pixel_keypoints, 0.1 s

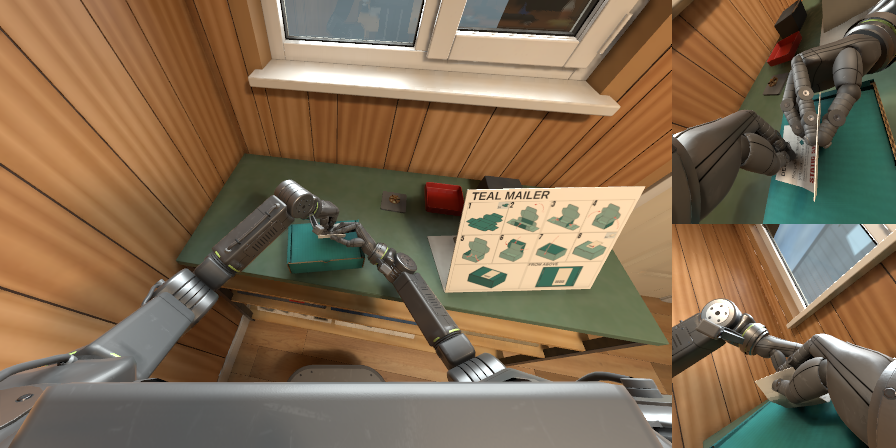R -5 30 640, -100 3 8, -2 -100 8, 0, tips 13 34 104, 18 42 105, 3 41 104, -10 38 101, -23 40 91. L -24 11 702, -4 62 78, -73 51 -45, 0, tips 10 -41 101, 17 -39 104, 2 -40 104, -10 -42 102, -23 -43 92. Base. Head 0 54. Camera 655, 0 -59 -81

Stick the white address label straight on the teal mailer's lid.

R541513501497520501497509501t500503499i499497499m500500500r500500499 L491464506488507505493502505t506475484i499515492m502507497r500500499l500500500 B500500500 E500500
